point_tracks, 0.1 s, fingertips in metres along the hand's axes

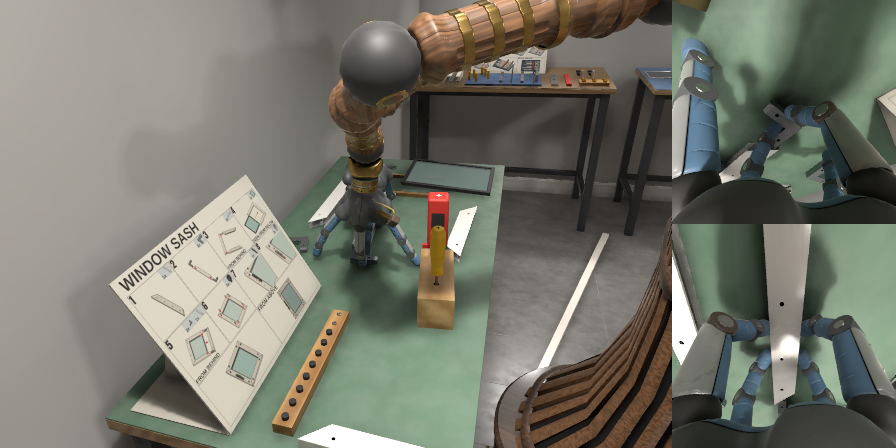R 92 -15 1398, 7 88 48, 54 37 -75, 51, tips 0 -36 177, 35 3 178, 3 35 177, -34 -2 177. L 67 77 1218, 1 88 47, -23 46 -86, 13, tips 0 15 178, 127 0 172, 0 -17 178, -116 0 177. Base. Camera 653, -6 -89 -46
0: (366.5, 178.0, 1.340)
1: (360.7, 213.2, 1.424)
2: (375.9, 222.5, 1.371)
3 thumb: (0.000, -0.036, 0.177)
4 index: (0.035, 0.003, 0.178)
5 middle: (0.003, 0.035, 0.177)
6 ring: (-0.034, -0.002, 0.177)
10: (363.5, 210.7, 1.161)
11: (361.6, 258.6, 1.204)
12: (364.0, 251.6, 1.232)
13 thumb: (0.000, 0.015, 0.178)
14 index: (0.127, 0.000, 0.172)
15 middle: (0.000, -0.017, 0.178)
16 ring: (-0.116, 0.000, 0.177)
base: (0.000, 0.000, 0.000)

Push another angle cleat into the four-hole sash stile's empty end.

0: (366.5, 178.4, 1.340)
1: (362.2, 214.3, 1.419)
2: (374.2, 221.8, 1.377)
3 thumb: (0.002, -0.023, 0.172)
4 index: (0.016, -0.011, 0.168)
5 middle: (-0.011, 0.018, 0.169)
6 ring: (-0.019, 0.011, 0.170)
10: (363.8, 209.4, 1.168)
11: (362.3, 255.7, 1.216)
12: (363.8, 251.4, 1.233)
13 thumb: (0.000, 0.002, 0.171)
14 index: (0.130, 0.000, 0.170)
15 middle: (0.000, 0.002, 0.167)
